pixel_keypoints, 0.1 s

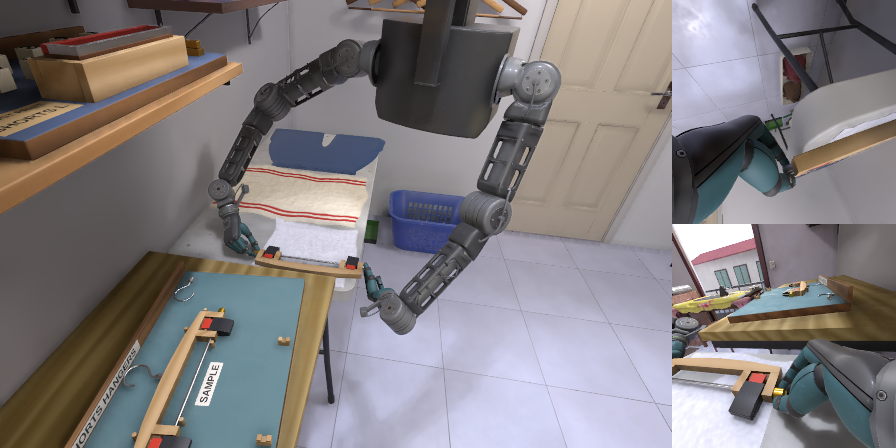R -257 86 1182, 63 70 33, -19 55 -81, 3, tips 15 34 125, 16 60 126, 7 45 63, -10 43 56. L 93 140 1146, -28 -81 52, -2 -53 -85, 4, tips 15 -32 124, 16 -58 126, 7 -44 69, -10 -40 61. Base. Camera 1500, 4 -83 -56

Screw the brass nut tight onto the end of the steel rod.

R391499500420537497418540503t502511497i501489497m500500500r500500500 L543615484529563504529568495t501488496i502512496m500500498r500499497 B500500500
